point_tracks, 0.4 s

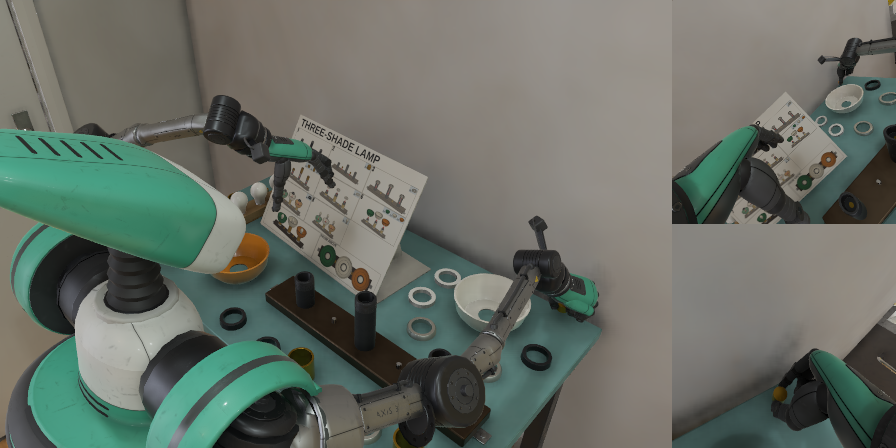R 469 167 1131, 5 54 84, 99 4 -9, 8, tips 15 30 124, 16 62 126, 6 44 68, -10 41 60, -21 40 54. L -62 -59 1052, 15 77 63, -85 42 -31, 96, tips 15 12 123, 21 -106 124, 4 -106 125, -13 -107 122, -28 -104 102. Base. Camera 823, -1 -82 -57
0: (582.4, 277.5, 1.031)
1: (556.4, 303.9, 1.133)
2: (570.4, 304.7, 1.130)
3: (0.015, 0.030, 0.124)
4: (0.016, 0.062, 0.126)
5: (0.006, 0.044, 0.068)
6: (-0.010, 0.041, 0.060)
7: (-0.021, 0.040, 0.054)
10: (289.9, 138.2, 0.976)
11: (275.5, 204.7, 1.034)
12: (328.5, 180.3, 1.070)
13: (0.015, 0.012, 0.123)
14: (0.021, -0.106, 0.124)
15: (0.004, -0.106, 0.125)
16: (-0.013, -0.107, 0.122)
17: (-0.028, -0.104, 0.102)
base: (0.000, 0.000, 0.000)

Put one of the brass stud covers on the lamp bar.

0: (573.4, 264.0, 0.983)
1: (541.1, 294.9, 1.081)
2: (550.0, 292.8, 1.085)
3: (0.016, 0.037, 0.122)
4: (0.017, 0.054, 0.124)
5: (0.006, 0.044, 0.065)
6: (-0.010, 0.042, 0.059)
7: (-0.021, 0.041, 0.053)
10: (289.8, 138.4, 0.976)
11: (275.4, 205.0, 1.033)
12: (328.4, 180.5, 1.069)
